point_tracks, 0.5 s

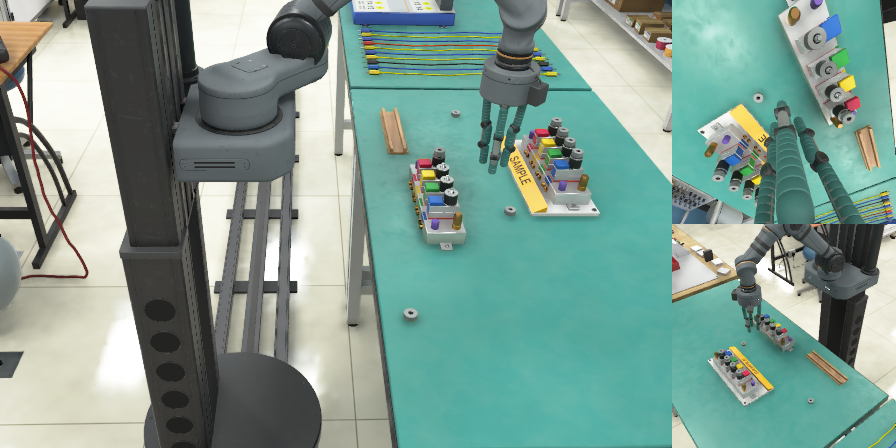R 309 -124 1307, -3 82 58, -97 12 -22, 31. Base. Camera 759, 3 -81 -58
0: (503.7, 103.6, 1.238)
1: (504.7, 158.6, 1.313)
2: (480.8, 161.2, 1.302)
base: (0.000, 0.000, 0.000)

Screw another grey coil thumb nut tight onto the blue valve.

0: (524.2, 129.1, 1.240)
1: (516.9, 178.1, 1.328)
2: (508.0, 189.7, 1.292)
